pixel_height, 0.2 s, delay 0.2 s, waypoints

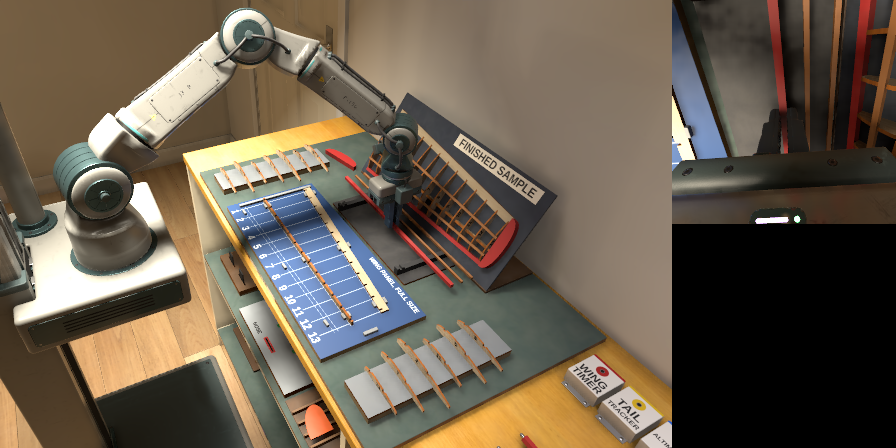R 141 758 977, 0 100 0, 88 0 47, 7. Base. Camera 801, 1 62 79, 100 -2 0

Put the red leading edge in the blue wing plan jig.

R386213068500501499493 B500500500
